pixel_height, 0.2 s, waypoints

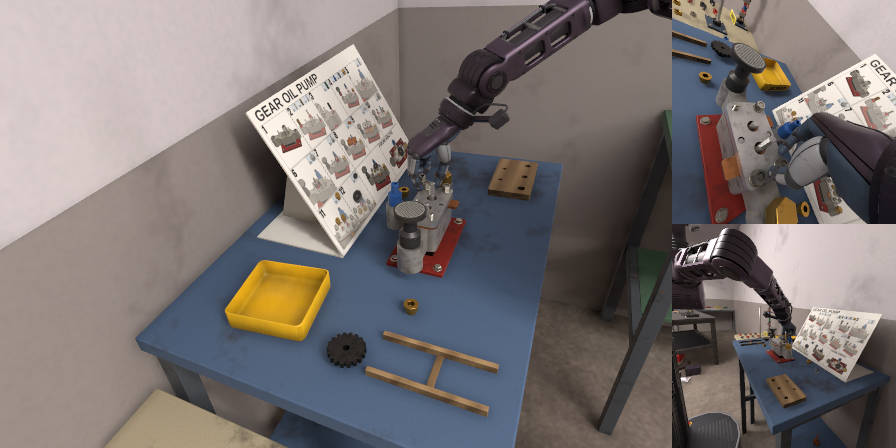R 125 415 700, 1 100 0, -98 1 -17, 8, tips 13 24 104, 13 54 105, 6 36 63, -9 34 55, -18 32 50. Base. Camera 518, -6 57 82, 100 10 0

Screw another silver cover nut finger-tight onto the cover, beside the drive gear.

R425181102500468500502t500498500i500502500m500500499l500500500 B500500500
